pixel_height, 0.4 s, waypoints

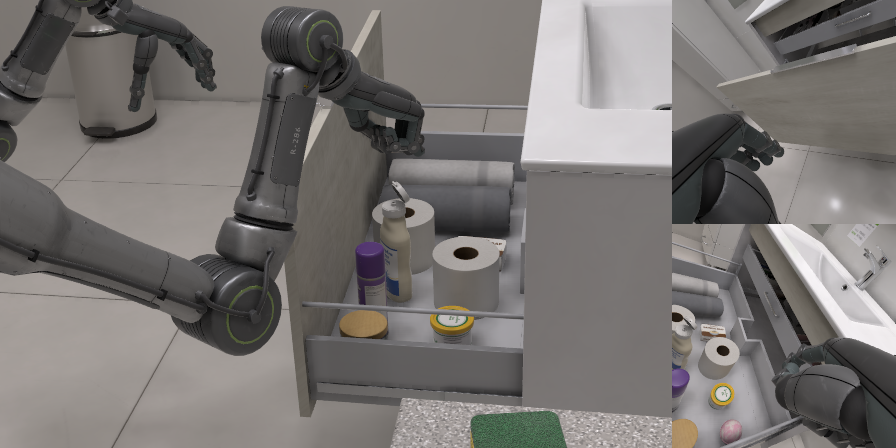R 15 669 1341, 0 100 0, 83 0 55, 0, tips 38 99 113, 35 133 144, 6 47 78, -12 44 72, -27 44 67. L -317 695 1724, 0 100 0, -83 0 -55, 114, tips 18 13 147, 25 -124 148, 5 -124 149, -15 -125 145, -33 -123 122. Camera 1062, -3 49 87, 100 7 0

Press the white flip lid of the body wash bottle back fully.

R380177380500500500500t501494499i500498501m500500499r500501498l501501498 L172098355500500500500
